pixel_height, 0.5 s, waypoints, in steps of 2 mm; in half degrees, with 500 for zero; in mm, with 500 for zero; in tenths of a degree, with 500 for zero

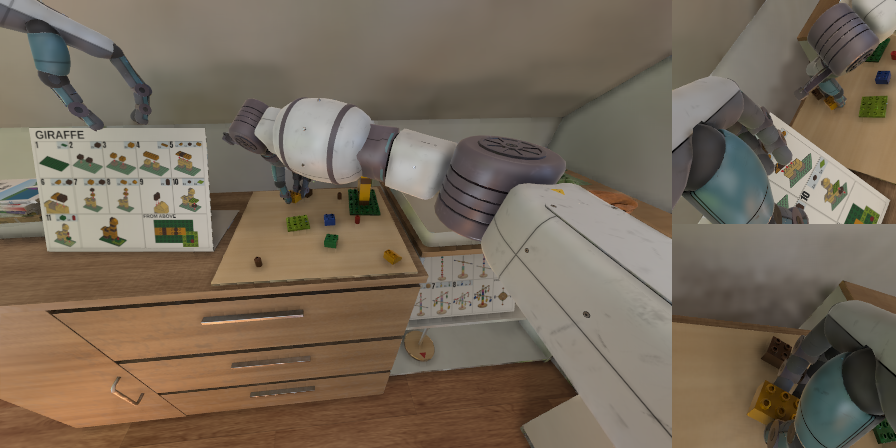R -133 339 614, 0 100 0, 50 0 87, 26, tips 21 35 153, 30 81 154, 6 82 154. L -400 84 446, 0 100 -2, -60 -1 -80, 46, tips 22 -25 153, 29 -91 154, 5 -91 154. Base. Camera 1248, 0 59 80, 100 0 0

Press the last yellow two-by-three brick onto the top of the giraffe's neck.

R302169495501433500485t503530490i500481493m500490496 L116115582t500500500i500500500m500500500 B500500500
